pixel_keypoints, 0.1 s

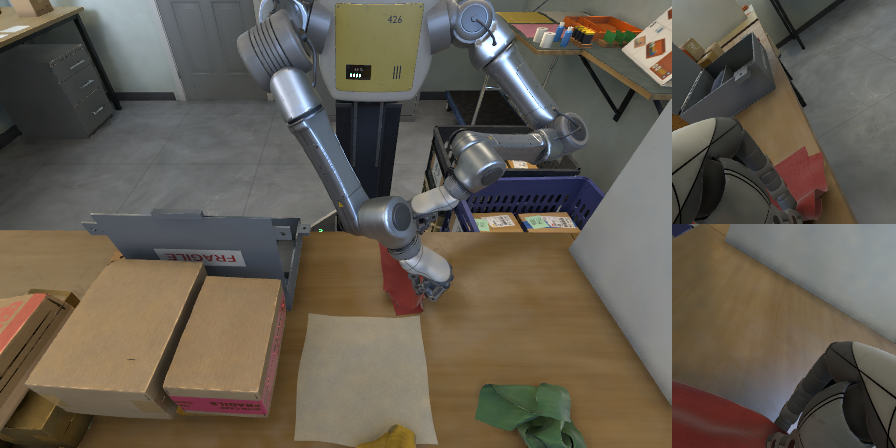R 193 149 760, -3 71 70, 95 23 -20, 0, tips 17 43 133, 18 59 134, 7 49 68, -11 47 60. L 212 17 899, 0 72 69, 99 -7 8, 0, tips 17 -43 133, 18 -58 134, 7 -49 68, -11 -46 60. Base. Camera 682, -1 -72 -69

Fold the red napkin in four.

R604553510586602509595606509t500508497i501492497m500500500r500500500 L593461508588513507581514507t501491497i501507498m500500500r500501500 B500500500
